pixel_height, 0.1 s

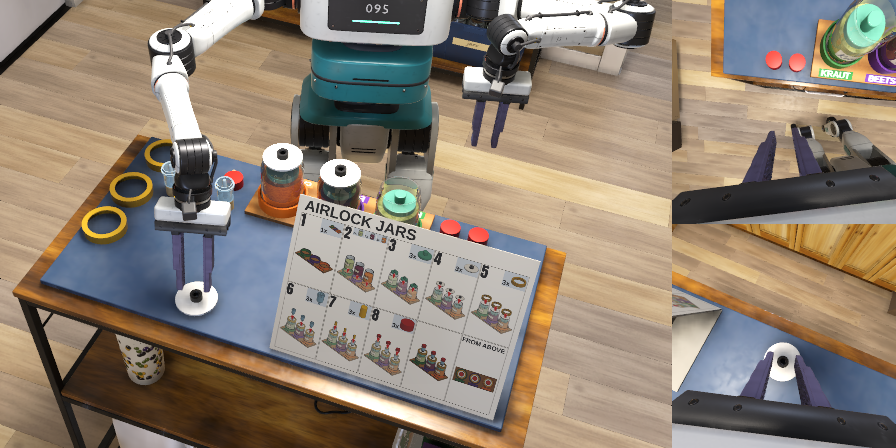R -218 1245 1009, -3 95 -32, -100 0 8, 39. L 357 1161 1346, 0 100 0, -100 0 8, 29. Base. Camera 1318, 3 73 68, 100 -4 0

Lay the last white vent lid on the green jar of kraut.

R193283071 L484139157500500500500 B500500500
